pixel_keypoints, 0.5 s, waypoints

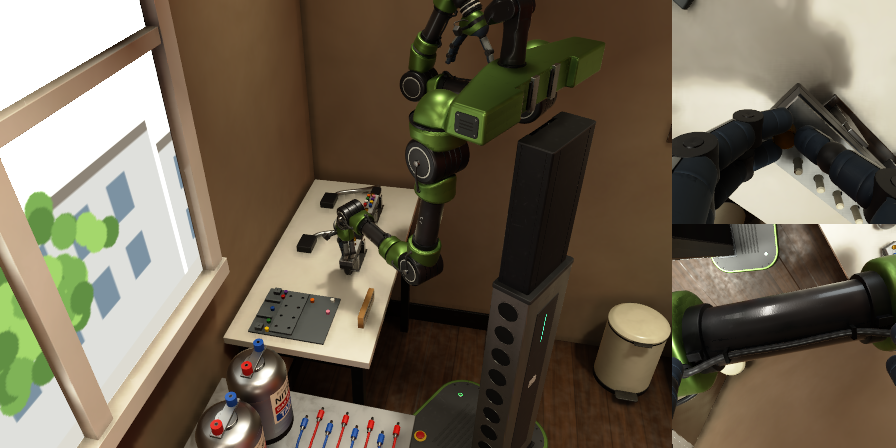R 404 -481 1747, 5 82 57, -71 -37 60, 126, tips 0 -75 146, 12 74 147, -12 74 147. L 36 115 2103, 6 83 55, -39 -49 78, 4, tips 0 15 144, 12 -3 146, -12 -8 147. Base. Camera 2261, -5 -82 -58

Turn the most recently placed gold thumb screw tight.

R636199500654267500613252500 L508505500510544498507547502t500496498i500503499m500506498
